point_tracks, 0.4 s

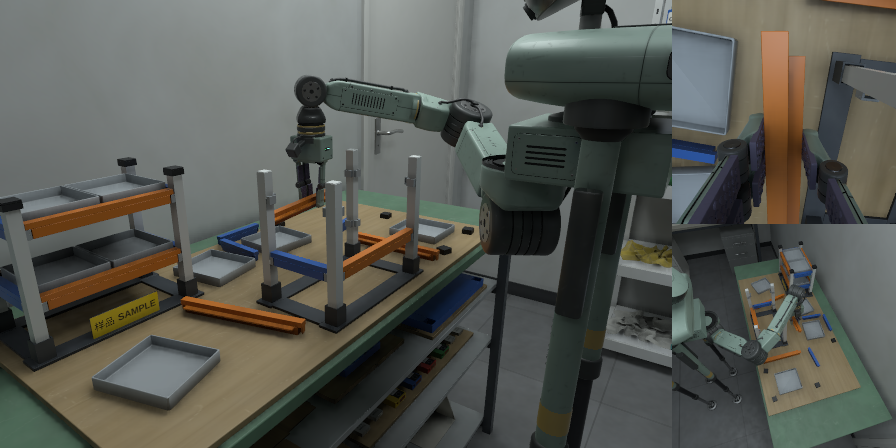R -54 -61 1143, 1 95 32, 86 16 -49, 26. Base. Camera 461, -1 -95 -31
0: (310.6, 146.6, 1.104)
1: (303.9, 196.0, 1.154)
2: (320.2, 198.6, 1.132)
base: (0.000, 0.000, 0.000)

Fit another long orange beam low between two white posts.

0: (317.3, 160.9, 1.053)
1: (312.3, 212.2, 1.101)
2: (324.7, 215.1, 1.080)
